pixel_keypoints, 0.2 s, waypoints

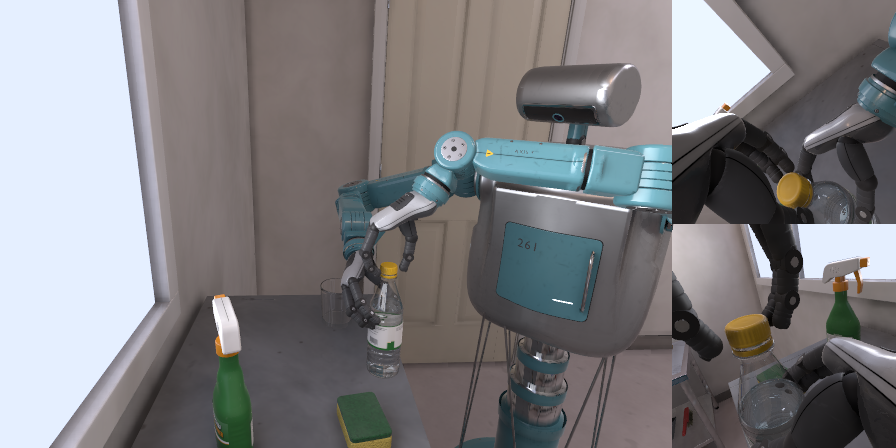R 89 165 781, 56 76 -34, -69 20 -70, 54, tips 15 11 124, 21 79 125, 4 80 125. L 95 74 752, -1 95 30, 97 -6 23, 38, tips 15 -20 124, 21 -73 125, 4 -73 125. Camera 511, 2 -95 -30

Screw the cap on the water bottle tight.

R510555500555623494536639507t502533493i499480496m501489498 L555462500559556506543563494t500489500i500510500m500510500
